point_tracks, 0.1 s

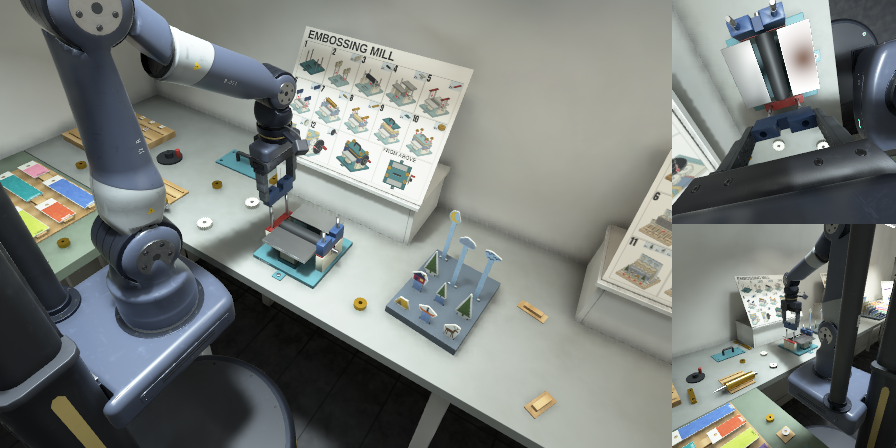R -127 -84 914, -5 74 67, -53 55 -65, 83. Base. Camera 702, 5 -75 -66
0: (274.2, 135.7, 0.834)
1: (291.1, 173.2, 0.947)
2: (261.7, 196.2, 0.881)
base: (0.000, 0.000, 0.000)

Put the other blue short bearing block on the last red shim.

0: (274.3, 139.1, 0.840)
1: (289.9, 176.9, 0.950)
2: (263.5, 197.8, 0.889)
